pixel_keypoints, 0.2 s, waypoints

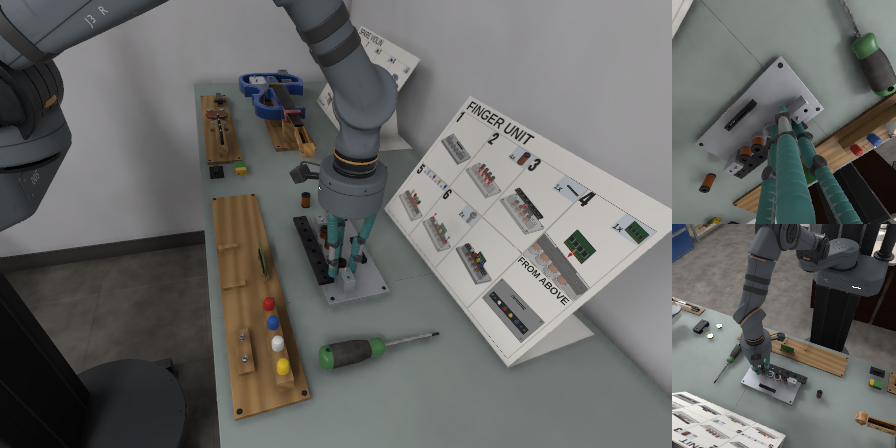R 9 71 640, -9 78 62, 32 61 -72, 26. Base. Camera 493, 8 -78 -62

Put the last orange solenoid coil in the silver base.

R511469489 B500500500
